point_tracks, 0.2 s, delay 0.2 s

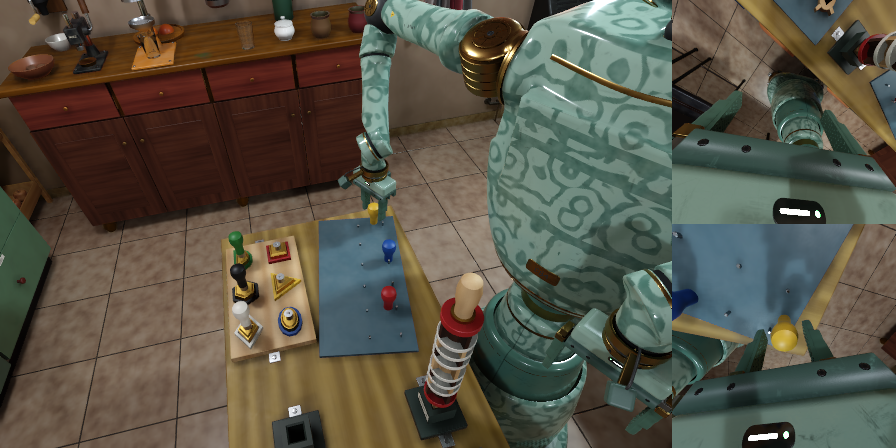R 102 -38 1102, 6 70 71, -65 -51 56, 50. L 358 233 574, 3 72 69, -63 -52 58, 110. Base. Camera 810, -6 -71 -70
0: (373.3, 173.9, 1.017)
1: (382.1, 215.4, 1.083)
2: (364.0, 202.7, 1.122)
10: (629.7, 344.5, 0.492)
11: (546.9, 356.0, 0.612)
12: (638.7, 426.2, 0.537)
base: (0.000, 0.000, 0.000)

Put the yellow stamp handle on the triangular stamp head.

0: (373.4, 174.0, 1.018)
1: (375.7, 210.9, 1.097)
2: (370.4, 207.2, 1.108)
10: (629.7, 344.7, 0.492)
11: (546.9, 356.1, 0.612)
12: (638.6, 426.3, 0.537)
